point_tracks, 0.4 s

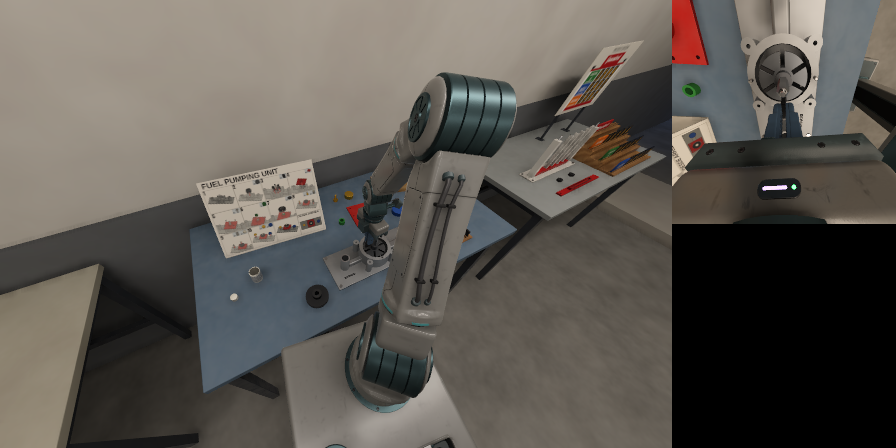R 117 56 796, 0 66 75, 49 66 -58, 5. Base. Camera 759, 0 -66 -75
0: (372.2, 215.6, 0.706)
1: (366.0, 236.4, 0.804)
2: (370.0, 241.3, 0.789)
base: (0.000, 0.000, 0.000)

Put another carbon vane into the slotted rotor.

0: (372.0, 217.9, 0.713)
1: (366.2, 238.7, 0.809)
2: (369.3, 242.6, 0.797)
